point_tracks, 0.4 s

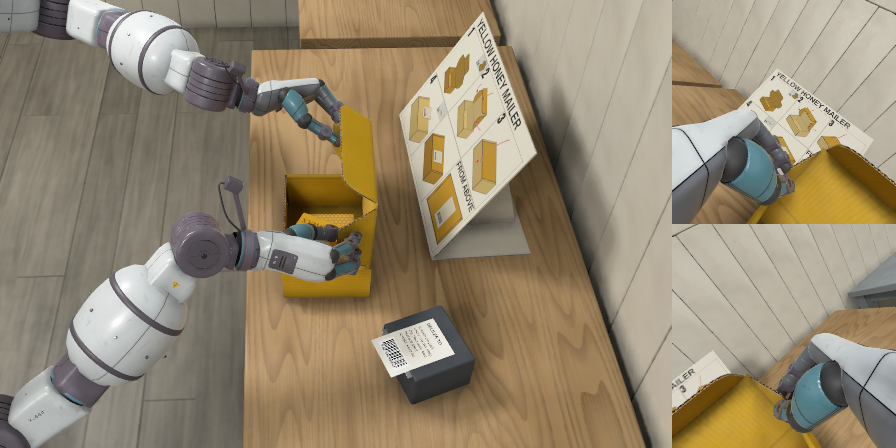R 17 24 1361, 59 -21 78, 75 50 -43, 0, tips 23 47 153, 29 68 155, 6 66 154. L 3 -167 1540, 68 73 -8, -65 55 -52, 0, tips 23 -47 154, 30 -69 155, 6 -65 153. Base. Camera 1197, 2 -68 -74
0: (300.5, 255.2, 1.267)
1: (340.9, 234.6, 1.365)
2: (350.1, 240.8, 1.357)
3: (0.023, 0.047, 0.153)
4: (0.029, 0.068, 0.155)
5: (0.006, 0.066, 0.154)
10: (293.2, 87.2, 1.550)
11: (333.1, 136.1, 1.535)
12: (340.1, 130.8, 1.545)
13: (0.023, -0.047, 0.154)
14: (0.030, -0.069, 0.155)
15: (0.006, -0.065, 0.153)
base: (0.000, 0.000, 0.000)

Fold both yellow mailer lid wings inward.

0: (301.1, 254.1, 1.271)
1: (340.5, 233.5, 1.370)
2: (349.7, 239.5, 1.362)
3: (0.023, 0.060, 0.148)
4: (0.029, 0.057, 0.151)
10: (293.9, 88.8, 1.546)
11: (333.2, 138.2, 1.530)
12: (340.4, 133.0, 1.540)
13: (0.024, -0.062, 0.149)
14: (0.030, -0.058, 0.151)
15: (0.006, -0.064, 0.152)
